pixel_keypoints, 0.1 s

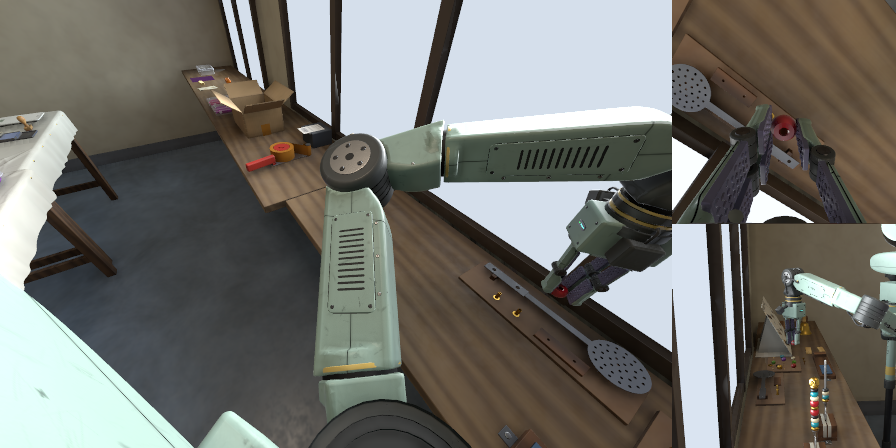R 372 100 401, 1 74 68, -94 -22 25, 22. Base. Camera 1337, 0 -73 -68

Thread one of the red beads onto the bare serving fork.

R731464575698551562676541562 B500500500
